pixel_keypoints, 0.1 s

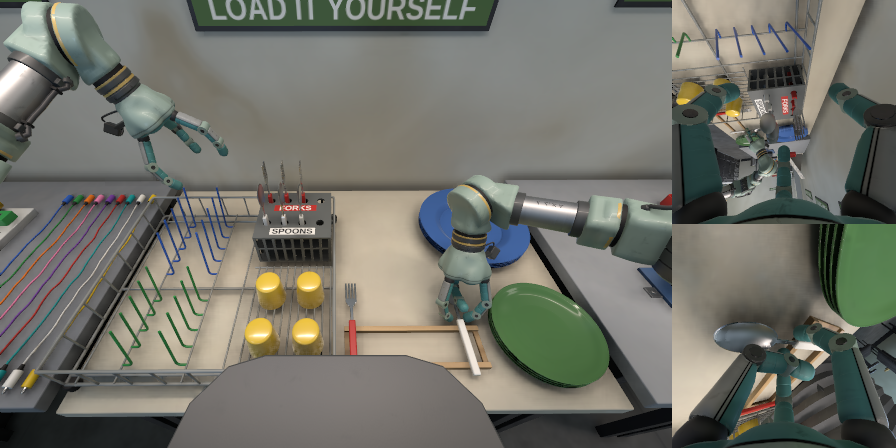R 250 183 591, 0 94 34, 0 34 -94, 28, tips 0 25 111, 18 11 146, -18 10 146. L -278 -128 569, 42 57 71, -42 -57 71, 109, tips 0 63 146, 54 -31 147, -54 -31 146. Base. Head 0 46. Camera 1330, 0 -69 -72

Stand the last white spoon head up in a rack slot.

R627552500615620495622640505t500500499i497499500m503499500 L308327501359384504364425497t500500500i500500500m500500500 B500500500
